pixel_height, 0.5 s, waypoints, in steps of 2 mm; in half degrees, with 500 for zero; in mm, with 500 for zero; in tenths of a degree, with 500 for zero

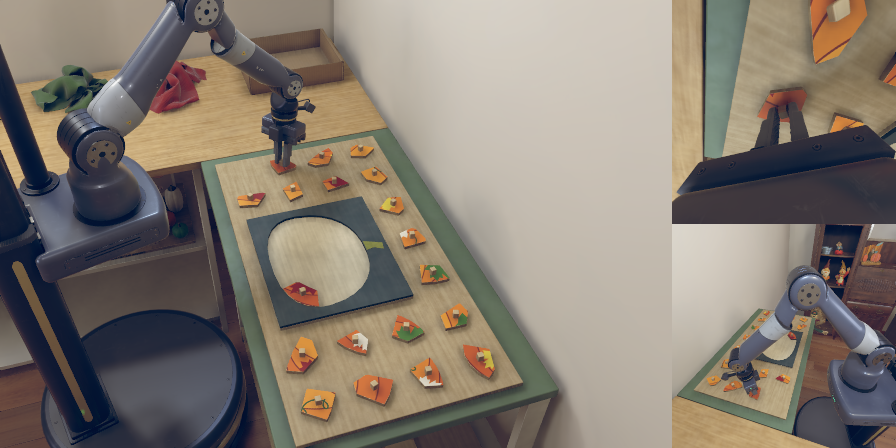R -149 1077 1438, -9 99 -13, 84 0 -54, 16. Base. Camera 1915, 0 67 74, 100 0 0

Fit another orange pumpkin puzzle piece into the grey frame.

R281155426500500499484 B501500500
